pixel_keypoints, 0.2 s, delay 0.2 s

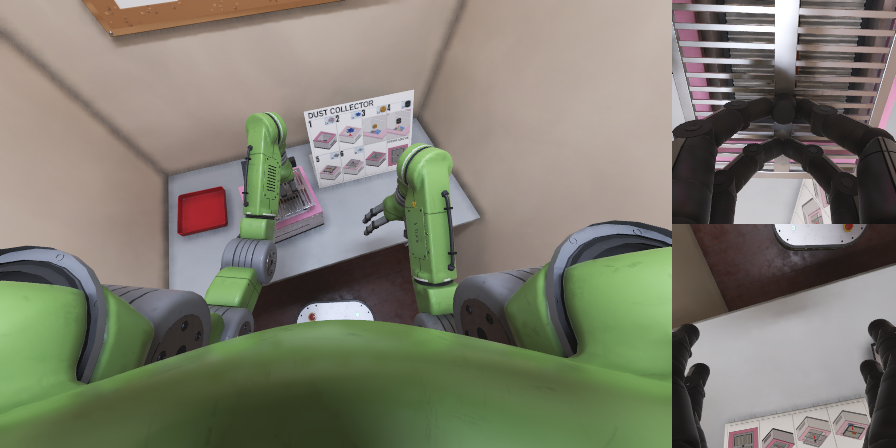R 160 3 639, 0 42 91, -100 4 -2, 126, tips 18 -74 147, 18 74 147, -18 74 147, -18 -74 147. L -165 -119 765, 0 41 91, -40 -83 38, 15, tips 18 15 146, 18 -16 146, -18 -6 145, -18 5 145. Base. Camera 1615, 0 -41 -91

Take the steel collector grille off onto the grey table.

R566469501580498501529502501 L473410498475441495478447502t500485493i500522490m500520489r500480489 B500500500
